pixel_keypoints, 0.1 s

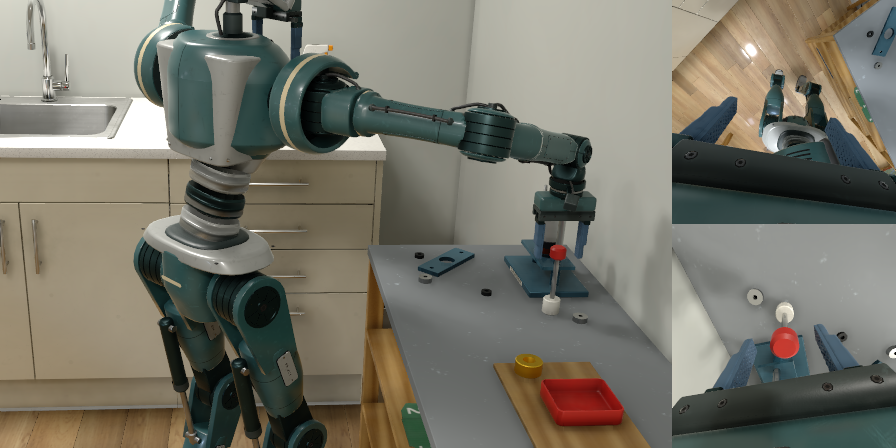R 444 55 1789, -3 94 35, -100 0 -10, 72. L -132 -381 1986, -3 93 36, 72 27 -64, 110. Base. Camera 1626, 4 -93 -36

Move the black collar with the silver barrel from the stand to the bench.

R728445497743529497699530497 B500500500
